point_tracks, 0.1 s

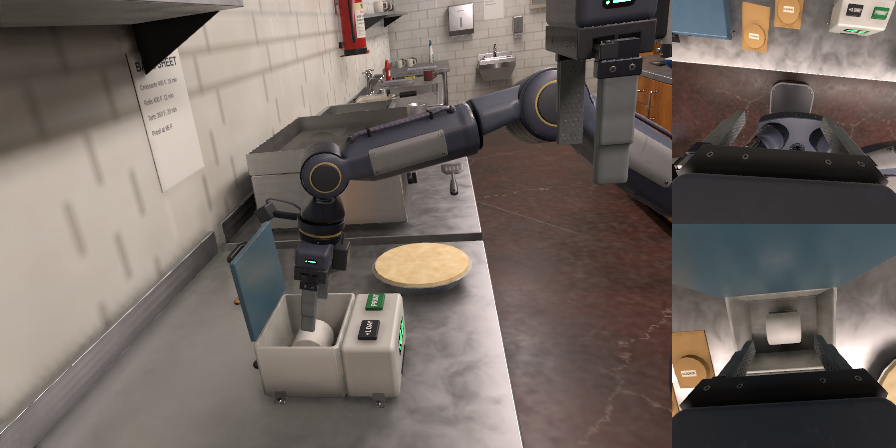R -32 129 789, -7 92 39, 18 -37 91, 86. L 202 -63 406, 13 93 35, 19 -37 91, 110. Camera 507, -13 -93 -35
0: (318.9, 235.6, 0.742)
1: (306.6, 323.9, 0.741)
2: (321.5, 288.5, 0.837)
10: (594.0, -18.1, 0.363)
11: (567.5, 128.6, 0.465)
12: (611.4, 167.1, 0.347)

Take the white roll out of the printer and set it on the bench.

0: (317.0, 261.3, 0.758)
1: (304.9, 347.6, 0.757)
2: (319.7, 310.3, 0.854)
10: (593.6, -17.9, 0.363)
11: (567.1, 128.7, 0.465)
12: (610.9, 167.2, 0.347)
